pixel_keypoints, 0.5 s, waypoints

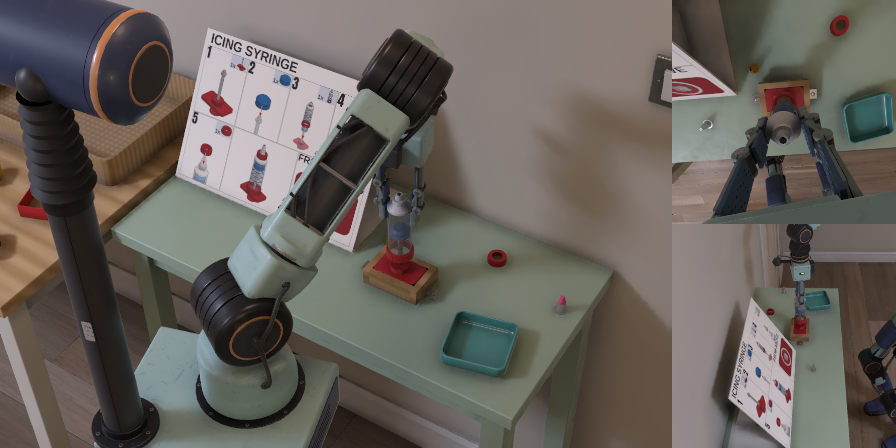R 107 -24 1879, 3 74 67, 92 24 -32, 41. Base. Camera 2191, -3 -74 -67

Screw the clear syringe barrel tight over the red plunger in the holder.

R563417511557496508568500514 B500500500
